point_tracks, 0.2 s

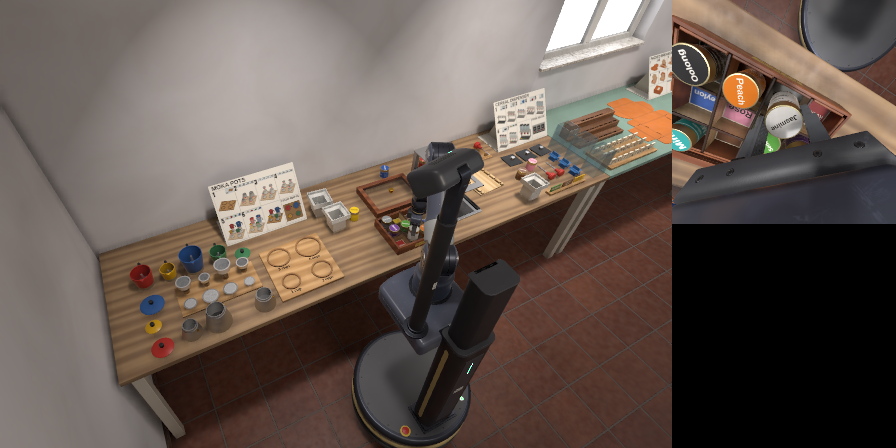R 371 24 1959, -1 69 72, -31 68 -66, 49. Base. Camera 1510, 1 -70 -72
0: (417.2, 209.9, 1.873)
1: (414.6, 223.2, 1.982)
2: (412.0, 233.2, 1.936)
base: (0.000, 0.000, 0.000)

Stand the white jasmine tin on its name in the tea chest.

0: (416.7, 213.3, 1.887)
1: (413.8, 227.0, 1.993)
2: (411.5, 235.5, 1.954)
